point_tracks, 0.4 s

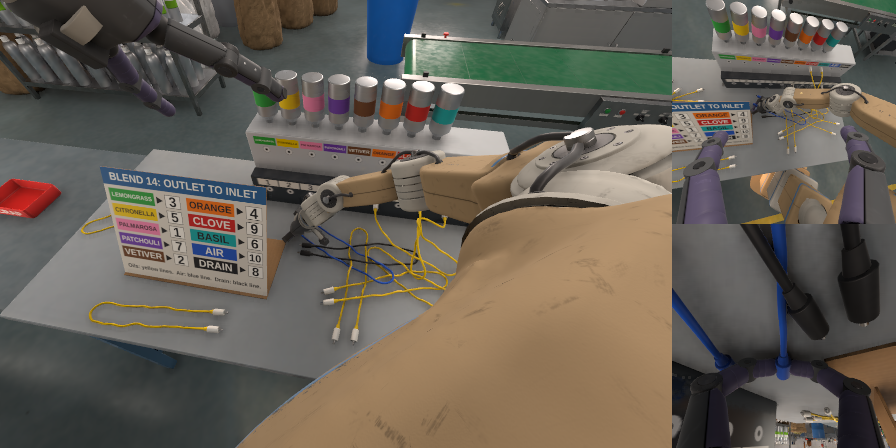R -129 25 872, -37 26 89, -67 59 -45, 10, tips 0 -14 129, 0 12 130. L -132 -135 296, 33 12 94, 94 3 -33, 126, tips 0 75 146, 0 -74 147. Base. Head -45 52. Camera 707, 0 -61 -79
0: (304.7, 220.6, 0.765)
1: (297.7, 227.9, 0.878)
2: (290.7, 233.6, 0.865)
3: (0.000, -0.014, 0.129)
4: (0.000, 0.012, 0.130)
10: (78.6, -0.4, 0.184)
11: (271.2, 88.8, 0.272)
12: (162.5, 105.7, 0.320)
13: (0.000, 0.075, 0.146)
14: (0.000, -0.074, 0.147)
base: (0.000, 0.000, 0.000)
head: (-0.785, 0.909)

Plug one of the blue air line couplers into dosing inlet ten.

0: (316.1, 209.9, 0.684)
1: (307.7, 219.4, 0.798)
2: (302.2, 222.9, 0.790)
3: (0.000, -0.003, 0.123)
4: (0.000, -0.006, 0.119)
10: (79.2, -0.3, 0.184)
11: (271.5, 88.7, 0.272)
12: (162.9, 105.6, 0.321)
